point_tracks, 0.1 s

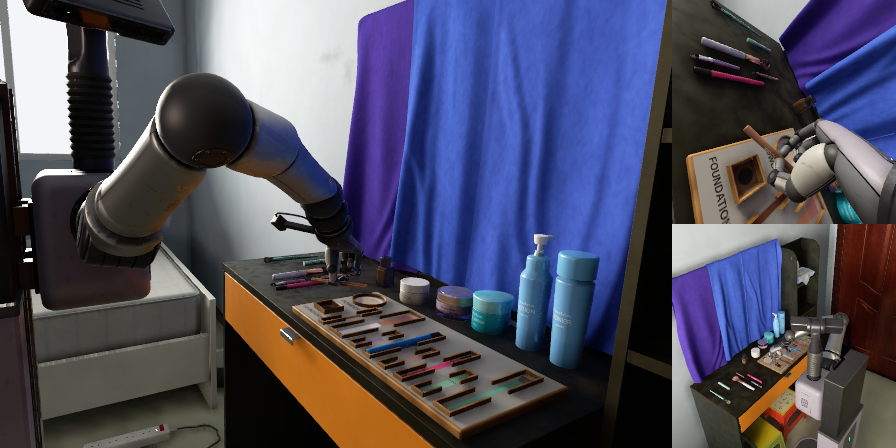R 8 114 833, -4 98 18, 51 -13 85, 0, tips 15 30 90, 16 46 92, 5 38 54, -9 36 48. Base. Camera 1061, 3 -98 -18
0: (342.0, 221.0, 0.811)
1: (336.6, 286.4, 0.824)
2: (342.0, 283.7, 0.841)
3: (0.015, 0.030, 0.090)
4: (0.016, 0.046, 0.092)
5: (0.005, 0.038, 0.054)
6: (-0.009, 0.036, 0.048)
base: (0.000, 0.000, 0.000)

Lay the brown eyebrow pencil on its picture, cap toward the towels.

0: (346.7, 224.0, 0.793)
1: (343.4, 291.2, 0.805)
2: (344.6, 287.7, 0.824)
3: (0.015, 0.034, 0.088)
4: (0.017, 0.043, 0.090)
